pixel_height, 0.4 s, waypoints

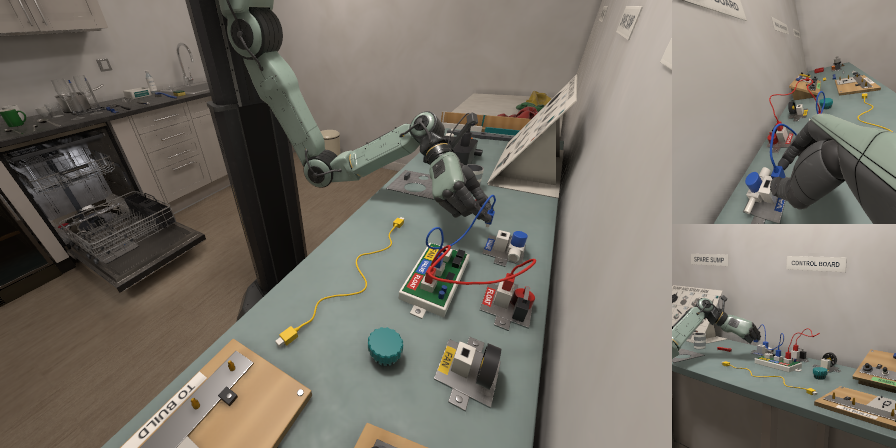R 315 374 577, 65 64 -42, -54 0 -84, 6, tips 20 38 148, 21 72 150, 8 54 75, -13 52 67. Base. Camera 459, -3 56 83, 100 6 0

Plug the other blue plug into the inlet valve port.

R491213084500500500494t501511497i501489496m500500500r500500500 B500500500
